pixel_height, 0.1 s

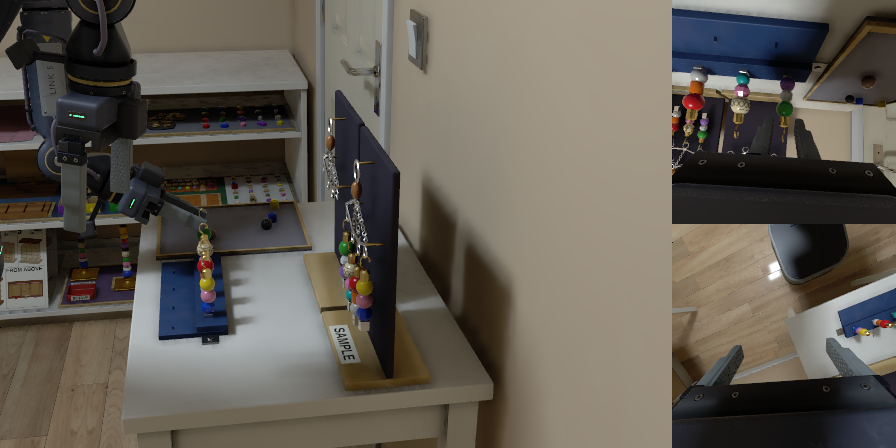R -252 326 855, -12 99 0, 14 2 99, 110. L -214 506 1242, 85 50 14, -16 0 99, 27. Base. Camera 594, 0 38 92, 100 0 0

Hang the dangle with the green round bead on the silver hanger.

R098198268 L197218088500500500473 B500500500
